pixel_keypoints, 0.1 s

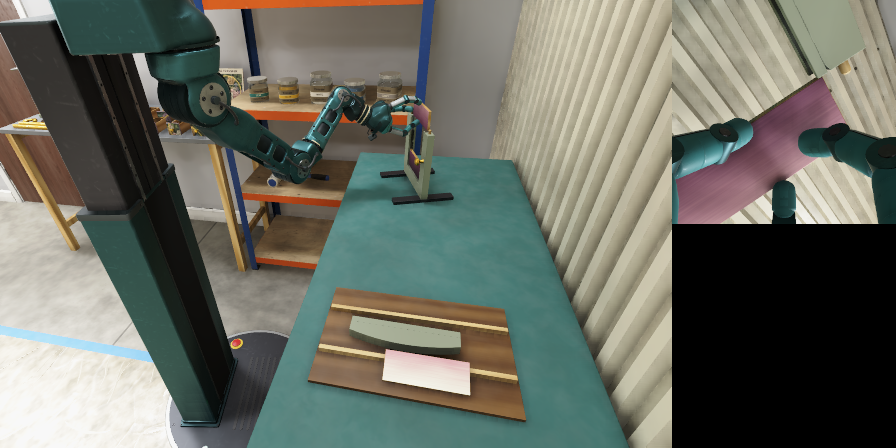R 244 -355 1165, 94 -24 25, -22 -97 -11, 44, tips 0 -34 153, 18 10 149, -31 18 153. Base. Camera 637, -4 -82 -57

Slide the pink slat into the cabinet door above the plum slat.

R541343503577345503574322504t500510497i500499500m513492496
